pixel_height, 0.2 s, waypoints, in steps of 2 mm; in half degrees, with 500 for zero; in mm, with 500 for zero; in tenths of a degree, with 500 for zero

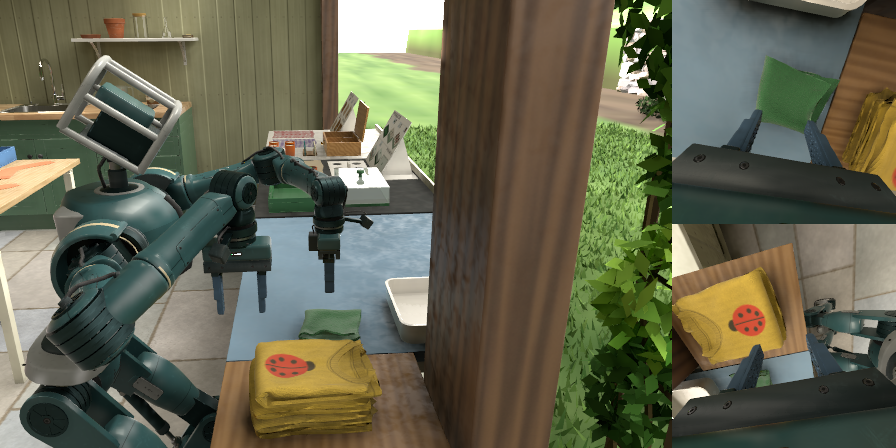R -167 451 865, 0 100 1, -100 0 -8, 60. L -17 531 1135, 0 100 -1, 1 -1 -100, 60. Base. Camera 1454, 0 33 94, 100 1 0

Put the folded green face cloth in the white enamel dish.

R241304502500500500500 L328273463496501501500 B500500500
